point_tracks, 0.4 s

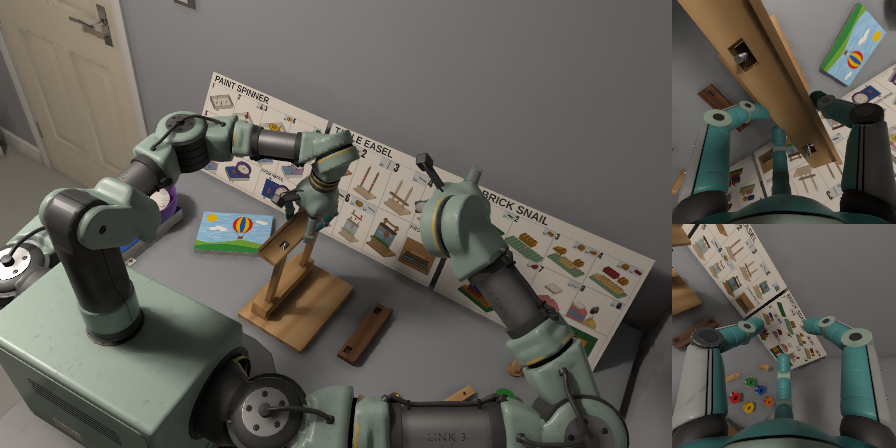R 206 -38 928, 23 -18 96, 97 -4 -24, 52, tips 0 -34 146, 29 17 146, -30 17 146. L -66 6 1203, -27 59 76, -79 -58 17, 43, tips 0 40 147, 16 -18 143, -17 -18 143. Camera 1129, 7 -71 -70
0: (456.4, 211.4, 0.813)
1: (435.9, 201.4, 0.936)
2: (479.7, 199.2, 0.919)
3: (0.000, -0.034, 0.146)
4: (0.029, 0.017, 0.146)
5: (-0.030, 0.017, 0.146)
10: (318.3, 190.7, 1.112)
11: (293.3, 217.2, 1.209)
12: (316.1, 234.2, 1.198)
13: (0.000, 0.040, 0.147)
14: (0.016, -0.018, 0.143)
15: (-0.017, -0.018, 0.143)

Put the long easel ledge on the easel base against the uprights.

0: (456.4, 211.4, 0.813)
1: (436.0, 201.4, 0.936)
2: (479.6, 199.2, 0.919)
4: (0.029, 0.017, 0.147)
10: (316.6, 194.7, 1.121)
11: (294.6, 222.6, 1.217)
12: (311.9, 235.5, 1.208)
13: (0.000, 0.019, 0.141)
14: (0.010, -0.005, 0.139)
15: (-0.010, -0.006, 0.139)
